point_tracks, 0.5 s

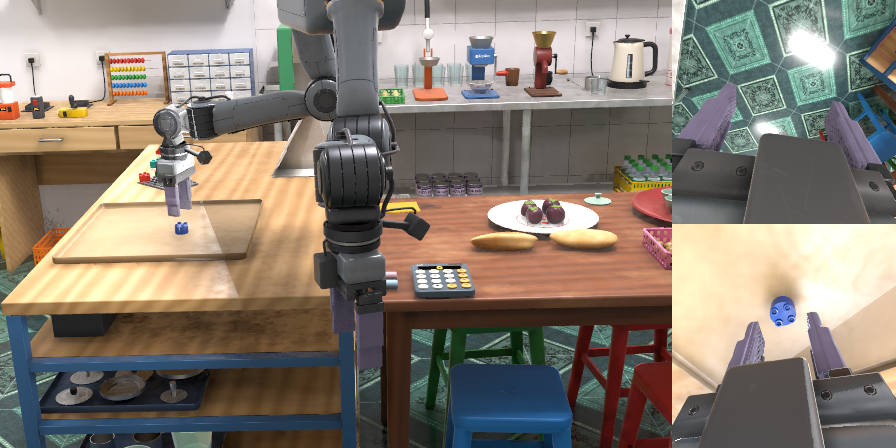R -369 -39 2097, 3 95 32, 32 -32 89, 46. L 25 142 1086, 3 95 31, -29 -29 91, 94. Base. Camera 1527, -3 -95 -31
0: (174.3, 157.4, 2.058)
1: (171.9, 210.9, 2.067)
2: (185.5, 202.5, 2.127)
10: (352.5, 246.4, 1.048)
11: (341.4, 320.3, 1.138)
12: (370.0, 358.7, 1.034)
base: (0.000, 0.000, 0.000)

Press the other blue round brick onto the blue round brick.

0: (175.0, 163.2, 2.062)
1: (173.2, 216.1, 2.074)
2: (185.5, 208.4, 2.128)
10: (352.3, 246.3, 1.049)
11: (341.2, 320.1, 1.138)
12: (369.7, 358.5, 1.034)
